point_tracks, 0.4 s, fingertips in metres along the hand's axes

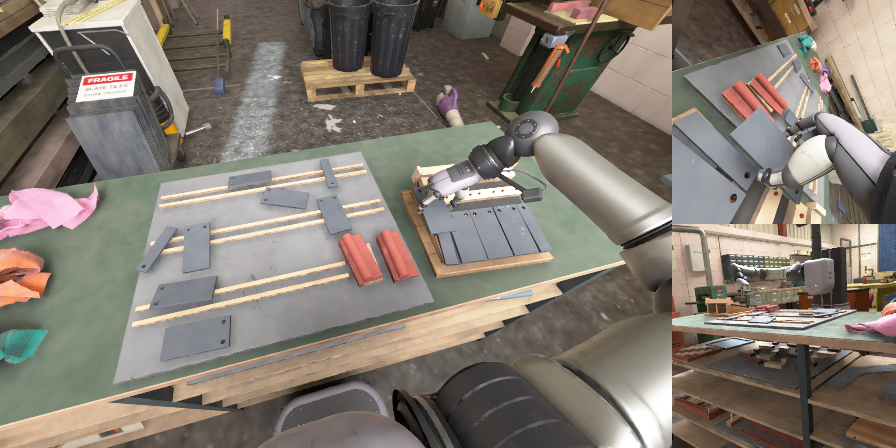R 212 -34 548, -3 51 86, -99 10 -10, 35, tips 13 8 104, 13 72 105, 6 37 53, -8 36 47. Base. Head -14 53. Camera 1352, 0 -61 -80
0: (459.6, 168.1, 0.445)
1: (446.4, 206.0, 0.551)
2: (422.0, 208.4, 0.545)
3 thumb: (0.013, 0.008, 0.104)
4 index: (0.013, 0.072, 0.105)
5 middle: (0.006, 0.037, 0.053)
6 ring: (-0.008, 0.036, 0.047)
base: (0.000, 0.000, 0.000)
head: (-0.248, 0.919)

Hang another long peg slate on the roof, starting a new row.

0: (476.8, 172.5, 0.461)
1: (458.5, 208.9, 0.565)
2: (441.5, 210.8, 0.562)
3 thumb: (0.014, 0.029, 0.101)
4 index: (0.015, 0.050, 0.102)
